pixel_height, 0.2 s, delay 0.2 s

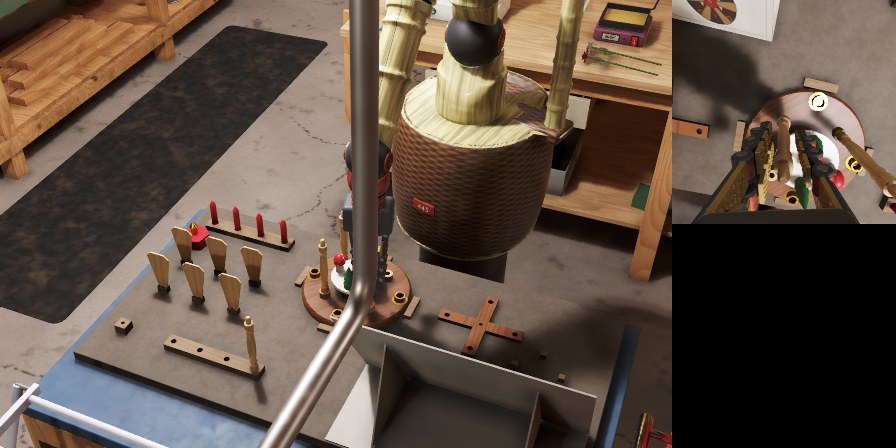R 36 1111 1246, 0 100 0, -99 0 16, 27. Base. Camera 1245, -2 62 79, 100 3 0

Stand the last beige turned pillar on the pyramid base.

R368266153500500500500 B500500500
